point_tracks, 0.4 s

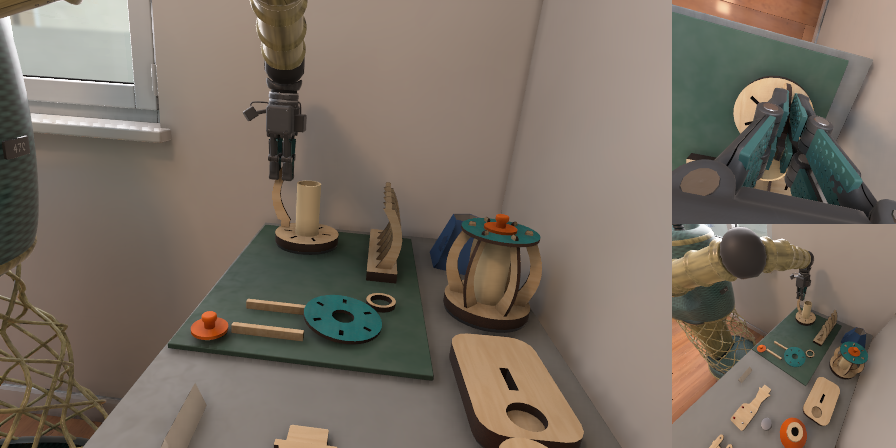R -123 -118 972, -7 94 32, 15 -31 94, 5. Camera 389, 7 -94 -32
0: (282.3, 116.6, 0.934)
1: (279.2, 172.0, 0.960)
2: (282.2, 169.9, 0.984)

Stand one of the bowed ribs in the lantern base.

0: (284.6, 122.7, 0.937)
1: (281.9, 177.5, 0.966)
2: (284.3, 175.7, 0.985)
